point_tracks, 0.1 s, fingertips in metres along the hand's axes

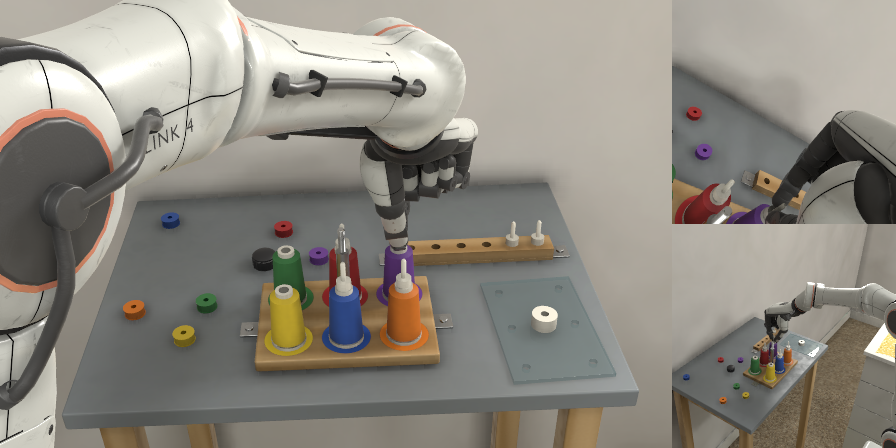R 70 5 916, 7 78 62, 17 -62 77, 0, tips 21 56 175, 23 81 177, 9 63 89, -14 61 80, -31 60 72. Camera 627, -5 -83 -55
0: (395.4, 136.0, 0.842)
1: (397.1, 233.4, 0.908)
2: (399.2, 222.1, 0.924)
3 thumb: (0.021, 0.056, 0.175)
4 index: (0.023, 0.081, 0.177)
5 middle: (0.009, 0.063, 0.089)
6 ring: (-0.014, 0.061, 0.080)
7 little: (-0.031, 0.060, 0.072)

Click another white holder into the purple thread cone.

0: (395.9, 118.9, 0.832)
1: (397.7, 218.5, 0.899)
2: (399.8, 207.4, 0.914)
5 middle: (0.009, 0.064, 0.089)
7 little: (-0.031, 0.059, 0.072)
